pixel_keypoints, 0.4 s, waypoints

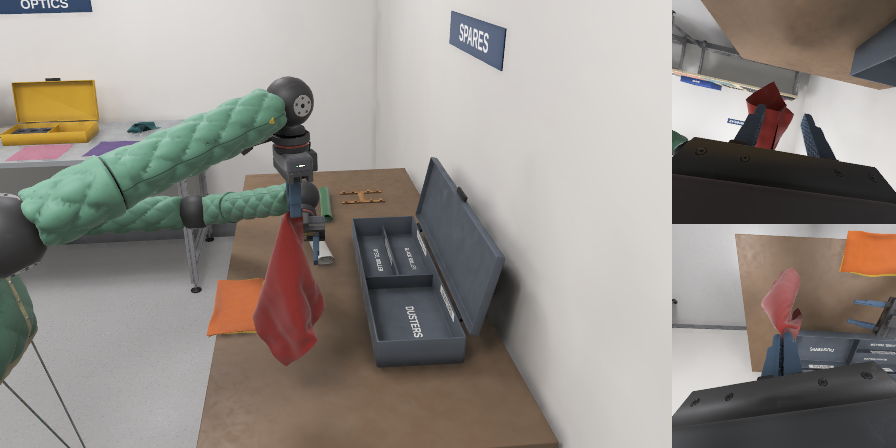R -79 -27 1126, 2 91 41, -34 -38 86, 3. L -80 86 1424, 3 77 -64, 100 -3 2, 51. Base. Camera 1686, -2 -91 -42

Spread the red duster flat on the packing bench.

R453388499456482496456473502 L469499493485554491453555491 B500500500
